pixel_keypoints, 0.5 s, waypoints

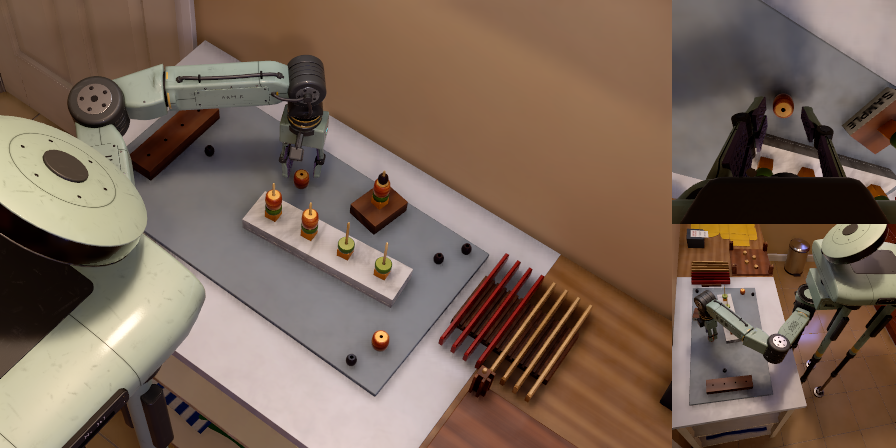R -65 -113 1989, -5 56 82, 98 19 -6, 45. Base. Camera 1649, 6 -56 -82

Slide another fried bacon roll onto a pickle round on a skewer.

R467371515450424514481432514 B500500500
